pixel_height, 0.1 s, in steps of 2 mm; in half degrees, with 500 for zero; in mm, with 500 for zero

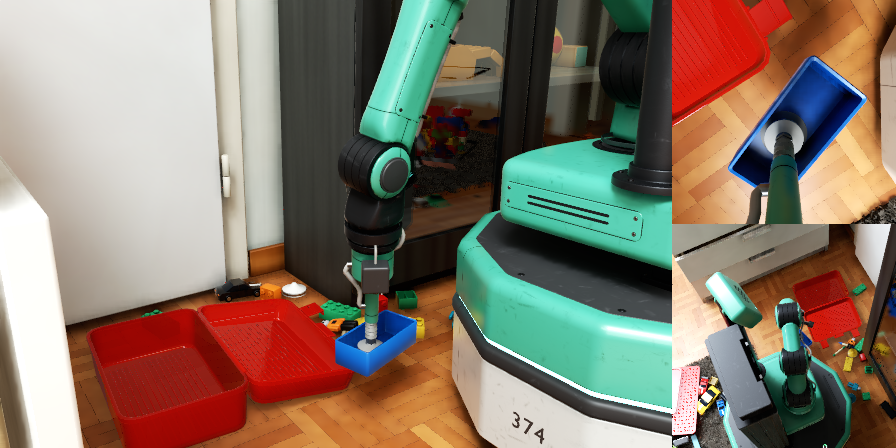R 47 446 749, 1 99 13, 100 -1 4, 0. Camera 548, 0 33 95, 100 0 0

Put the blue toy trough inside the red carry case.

R367356051501499500500
